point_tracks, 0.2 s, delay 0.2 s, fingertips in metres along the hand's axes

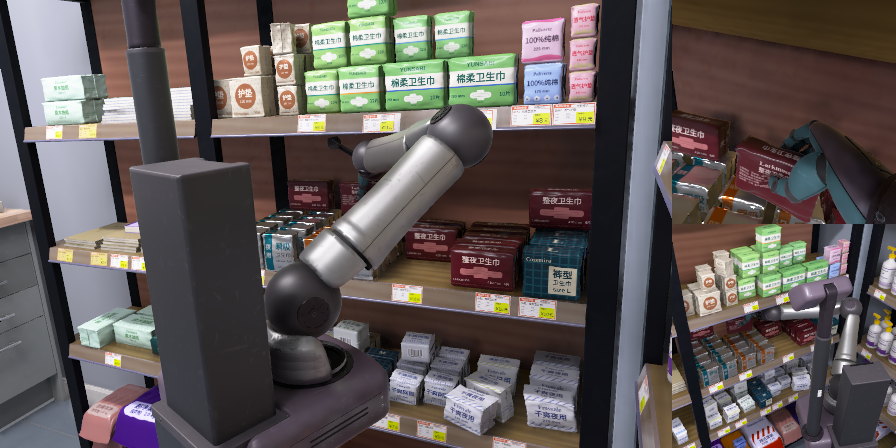R 77 -87 1401, -20 64 75, 50 -59 63, 31, tips 16 22 125, 21 68 125, 4 67 125, -13 63 122, -27 64 109. Base. Camera 1330, -7 -97 -25
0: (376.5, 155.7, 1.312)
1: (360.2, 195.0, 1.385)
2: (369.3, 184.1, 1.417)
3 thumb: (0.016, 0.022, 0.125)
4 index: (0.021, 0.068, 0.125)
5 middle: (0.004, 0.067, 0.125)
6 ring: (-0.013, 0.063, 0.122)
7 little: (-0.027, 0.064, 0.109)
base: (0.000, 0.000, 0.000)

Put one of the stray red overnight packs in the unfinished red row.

0: (380.5, 159.7, 1.243)
1: (375.6, 195.9, 1.335)
2: (385.3, 187.5, 1.348)
3 thumb: (0.015, 0.027, 0.124)
4 index: (0.021, 0.066, 0.125)
5 middle: (0.004, 0.066, 0.125)
6 ring: (-0.013, 0.062, 0.122)
7 little: (-0.027, 0.063, 0.109)
